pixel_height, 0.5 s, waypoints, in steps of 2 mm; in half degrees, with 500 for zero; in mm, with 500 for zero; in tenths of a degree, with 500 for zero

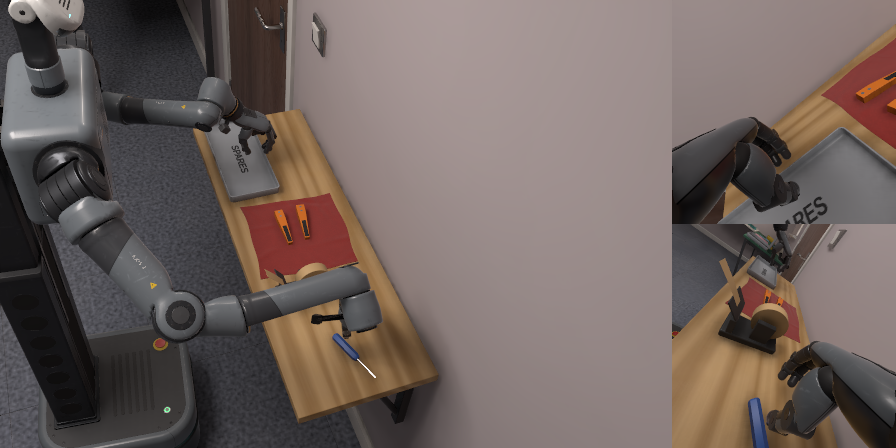R 124 1336 905, 0 100 1, 4 -1 100, 44, tips 17 17 123, 26 77 125, 6 77 124, -13 41 67. L -120 1320 1453, 0 100 0, -94 0 -33, 32, tips 17 -22 123, 26 -71 125, 6 -71 125, -13 -40 66. Base. Camera 2254, 6 74 67, 100 -7 0

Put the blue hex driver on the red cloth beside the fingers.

R349332462499565501500t500501500i500500500m500499500r500500500 L256148467t500500500i500500500m500500500r500500500 B500500500
